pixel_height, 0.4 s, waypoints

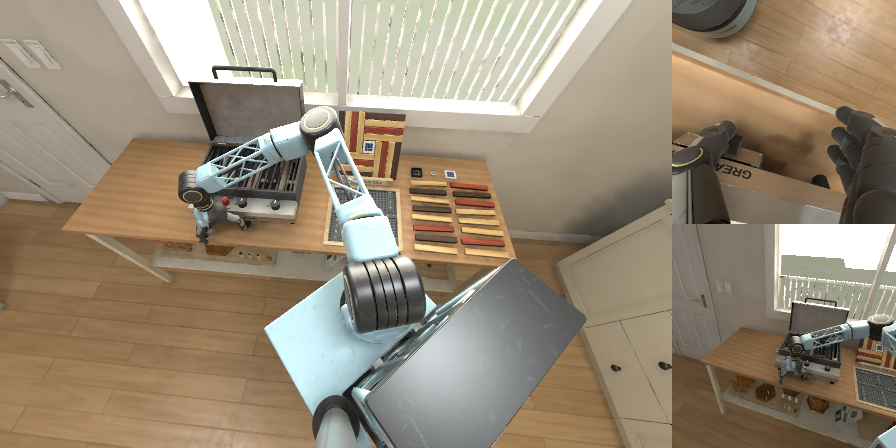R -473 909 536, -1 100 -1, -97 -1 -24, 132, tips 0 -78 176, 30 77 178, 0 77 178, -30 77 178. Base. Camera 954, 0 85 53, 100 0 0

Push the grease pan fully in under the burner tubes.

R220232062500499500502t500498500i500501500m500500501r500501500 B500500500
